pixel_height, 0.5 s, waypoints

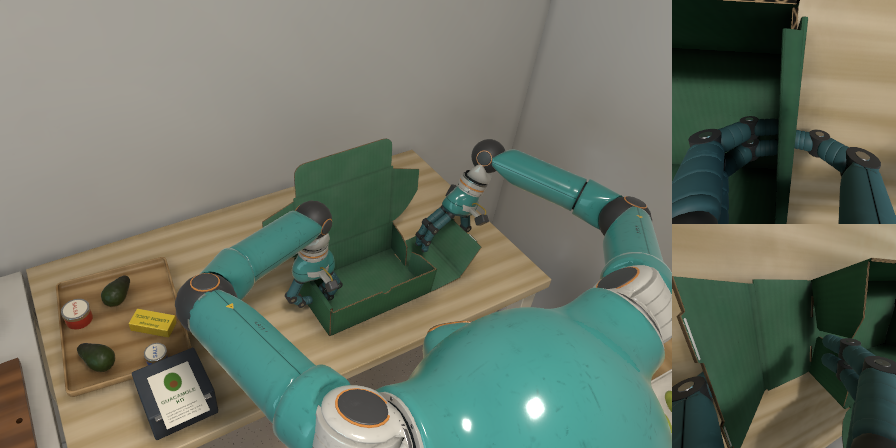R 262 973 1017, -36 91 -21, -79 -41 -44, 85, tips 0 -52 145, 12 50 147, -12 50 146. L -22 998 857, 1 100 0, -87 1 -49, 4, tips 0 11 129, 12 -10 130, -12 -10 129. Base. Camera 1028, 2 67 74, 100 -3 0

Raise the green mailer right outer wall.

R430236088513500478501t500500500i500500500m500499500 L313301028501499499496t500483489i500514492m500512492 B500500500
